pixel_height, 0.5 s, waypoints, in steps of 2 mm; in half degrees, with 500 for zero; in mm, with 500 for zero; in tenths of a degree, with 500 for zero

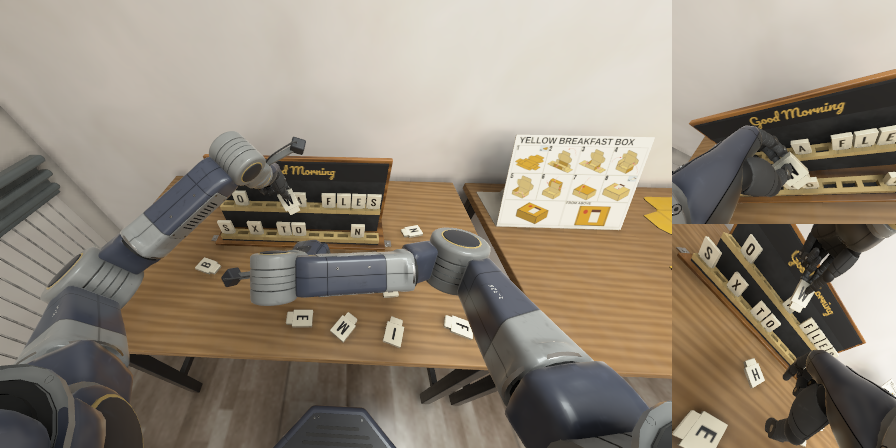R -54 497 308, 22 97 6, 2 -7 100, 38, tips 15 10 124, 15 83 125, 6 43 74, -10 40 66, -21 39 60. L -130 411 488, 27 96 9, 31 0 -95, 4, tips 18 -50 120, 22 -69 127, 4 -69 126, -10 -40 67, -21 -39 59. Base. Camera 1419, 0 72 69, 100 0 0

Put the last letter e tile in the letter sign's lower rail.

R295310423492499482499t500500500i500500500m500500500r500500500l500500500 L277178509532534537496t500483490i499512497m500508498r500500500l500500500 B500500500
